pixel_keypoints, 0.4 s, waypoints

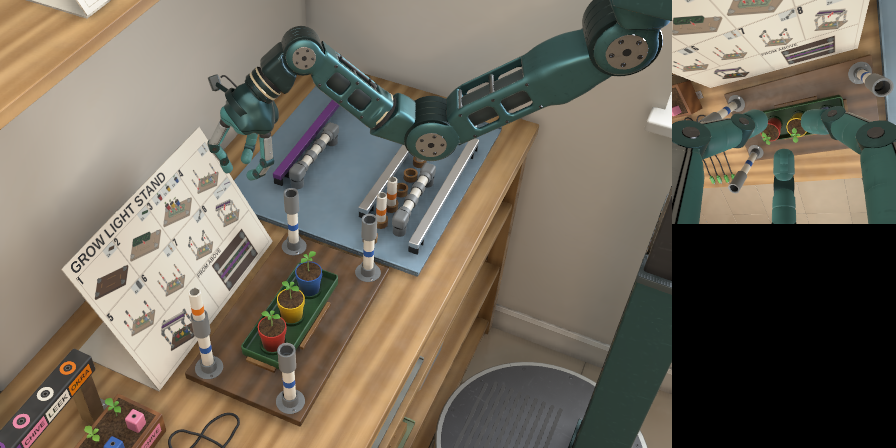R -165 -104 1496, -19 74 64, 93 -6 35, 33, tips 0 -24 153, 22 12 152, -21 12 152. Base. Camera 1327, 0 -70 -71

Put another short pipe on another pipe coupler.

R463319581441394584471395577i500500500m500500500 B500500500
